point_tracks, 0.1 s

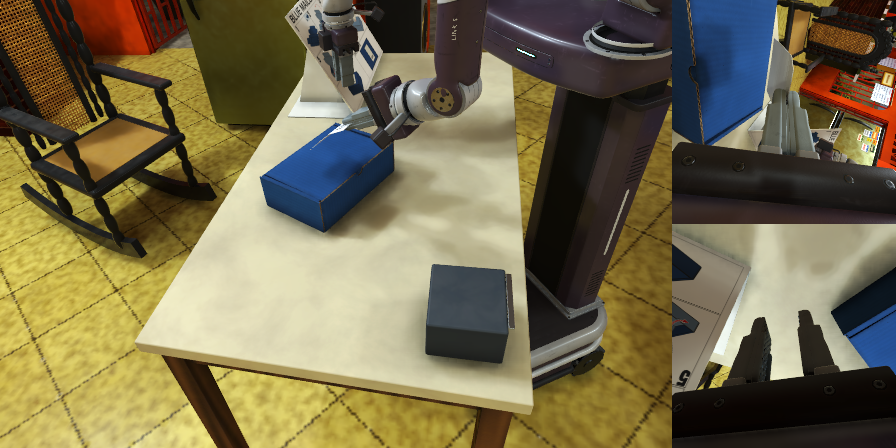R 20 -344 1135, 11 75 66, 36 58 -73, 29. L 30 -188 883, -64 4 76, -45 -82 -34, 0. Base. Camera 634, -11 -75 -66
0: (338.1, 24.7, 1.056)
1: (339.5, 72.9, 1.153)
2: (347.4, 80.6, 1.117)
10: (400.7, 105.4, 0.791)
11: (349.1, 115.2, 0.879)
12: (354.0, 125.1, 0.886)
base: (0.000, 0.000, 0.000)

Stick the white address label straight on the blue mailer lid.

0: (338.1, 24.8, 1.056)
1: (339.5, 72.9, 1.153)
2: (347.4, 80.6, 1.117)
10: (399.8, 105.6, 0.794)
11: (348.4, 115.4, 0.882)
12: (353.3, 125.4, 0.889)
